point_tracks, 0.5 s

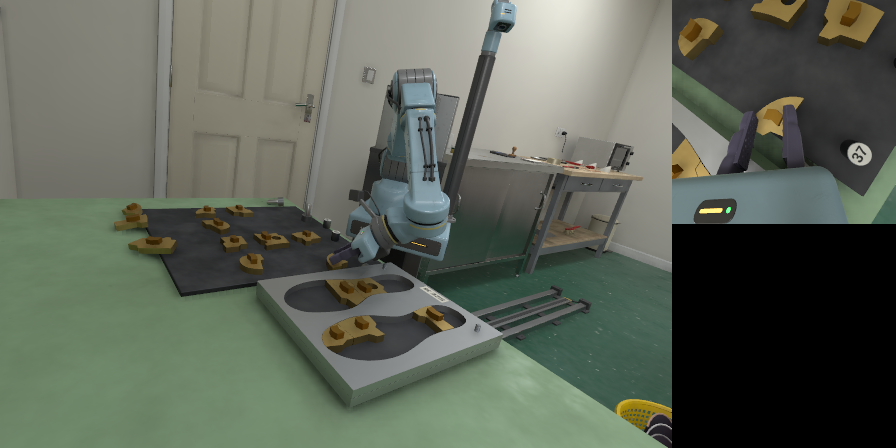R 9 60 799, -84 43 34, 24 -26 93, 31. Camera 336, 17 -94 -31
0: (390.6, 227.4, 0.759)
1: (336.4, 256.0, 0.776)
2: (342.1, 248.0, 0.823)

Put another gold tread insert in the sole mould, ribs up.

0: (390.6, 227.4, 0.759)
1: (338.2, 253.5, 0.790)
2: (340.6, 250.2, 0.809)
